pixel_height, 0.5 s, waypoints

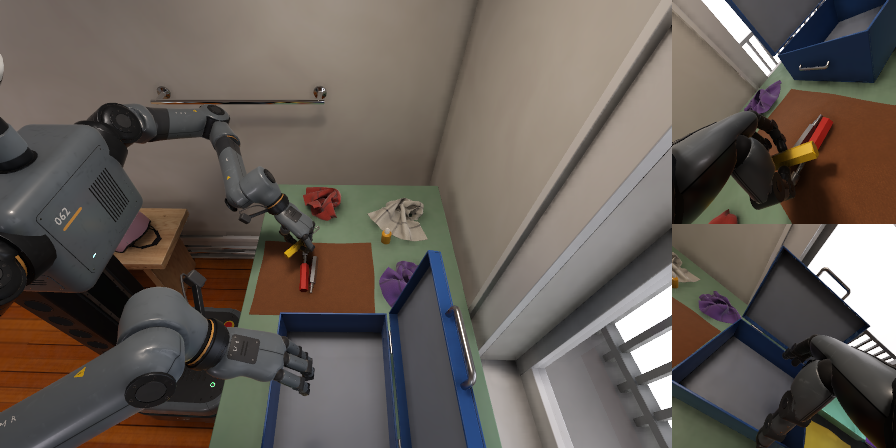R -119 566 177, 0 100 0, 100 0 -5, 96, tips 17 -13 122, 29 106 123, 6 107 125, -18 107 121. L -118 756 566, 1 100 1, -91 0 42, 7, tips 16 -28 108, 25 -60 108, 6 -45 63, -14 -43 56. Base. Camera 825, -2 76 65, 100 2 0

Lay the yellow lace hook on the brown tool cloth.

R270365259 L303254066500463500493t502493497i500506498m500500500r500500500 B500500500
